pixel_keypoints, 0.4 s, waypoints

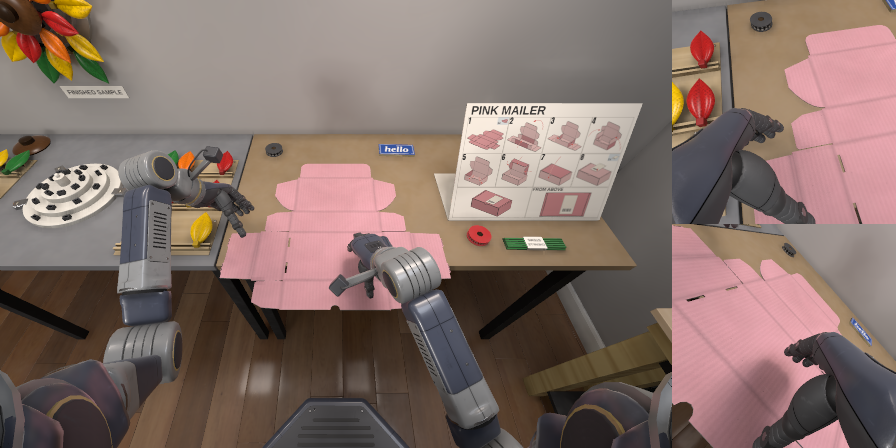R 57 103 655, -2 56 83, -29 -80 53, 96, tips 15 -12 123, 21 106 124, 4 106 126, -13 107 122, -28 104 102. L -220 -11 700, 52 70 50, 12 52 -85, 96, tips 15 12 123, 21 -106 124, 4 -107 125, -13 -107 122, -28 -104 102. Base. Head 0 52. Camera 1432, 0 -61 -79

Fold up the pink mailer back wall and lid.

R500554469507623485490552475t500500500i500500500m500500500r500500500 L360436533402488490409469505t500500500i500500500m500500500 B500500500 E500500
